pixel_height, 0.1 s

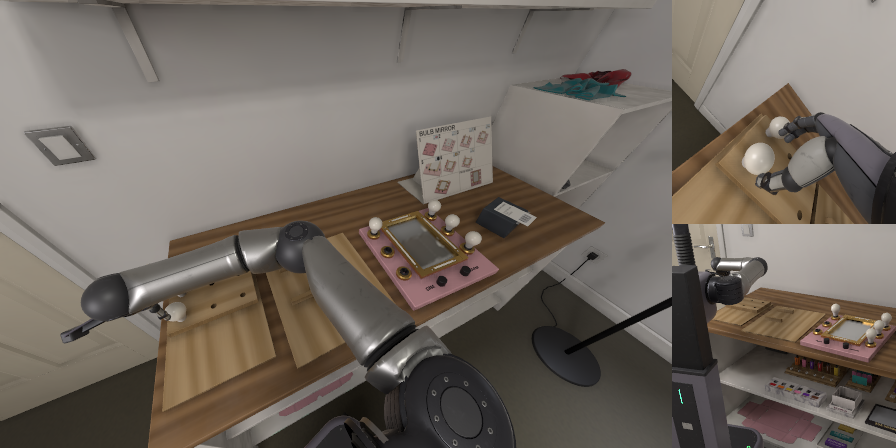R -397 494 258, 0 100 0, -45 0 89, 57, tips 12 4 104, 20 74 105, 5 74 105, -8 34 55. Base. Head -40 43. Camera 600, 0 68 73, 100 0 0

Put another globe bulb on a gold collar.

R170306087500500500499t500500500i500500500m500500500r500500500
